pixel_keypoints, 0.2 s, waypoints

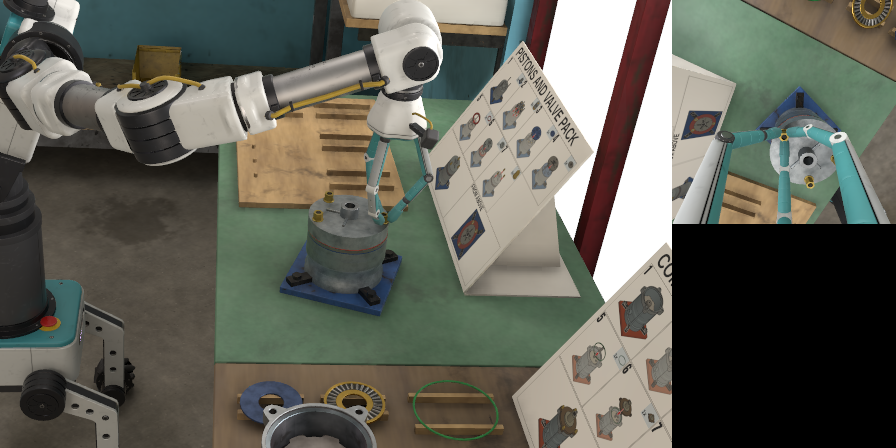R 73 -14 1506, -9 84 54, -100 -8 -5, 8, tips 0 -10 199, 9 5 199, -9 6 199. Base. Camera 908, 9 -84 -53

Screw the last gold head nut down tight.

R556380500552488496541480504t500510496i487493495m513492494 B500500500
